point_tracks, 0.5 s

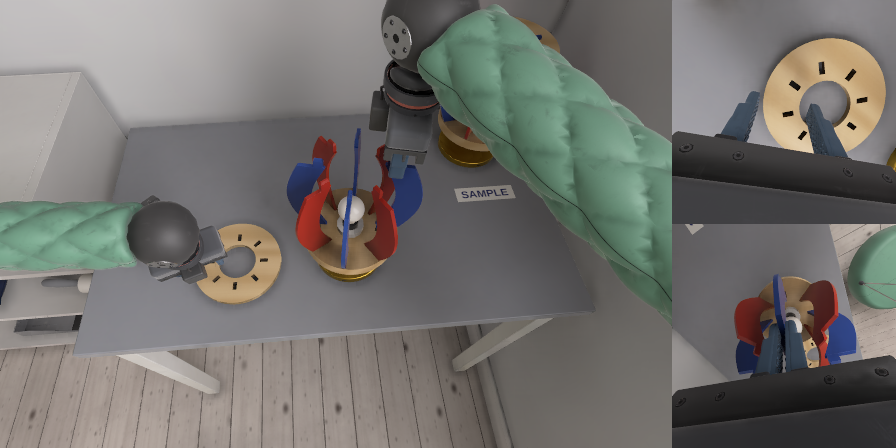R 85 -81 531, 0 51 86, -15 85 -50, 5. L -248 76 702, -10 30 95, 91 -35 21, 55. Base. Camera 697, 0 -51 -86
0: (411.5, 96.8, 0.427)
1: (396.9, 158.0, 0.537)
2: (395.6, 172.2, 0.524)
10: (182.2, 249.1, 0.588)
11: (220.3, 256.8, 0.710)
12: (180.3, 272.1, 0.694)
base: (0.000, 0.000, 0.000)

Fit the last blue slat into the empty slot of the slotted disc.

0: (408.5, 102.5, 0.433)
1: (394.8, 161.8, 0.543)
2: (393.8, 175.5, 0.530)
10: (186.8, 254.4, 0.609)
11: (225.1, 260.0, 0.732)
12: (181.7, 277.0, 0.714)
